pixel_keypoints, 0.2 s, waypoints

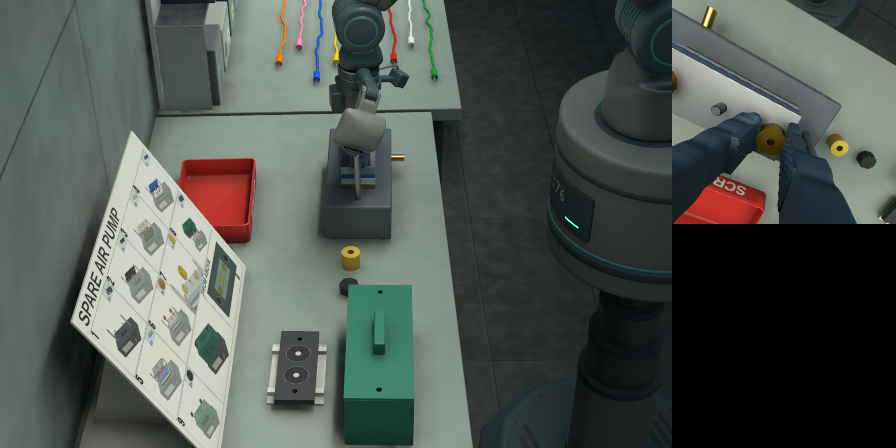R 38 -107 1823, 2 80 60, 17 59 -79, 23. Camera 1146, -2 -80 -60

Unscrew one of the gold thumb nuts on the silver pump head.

R525305501521395495529403507
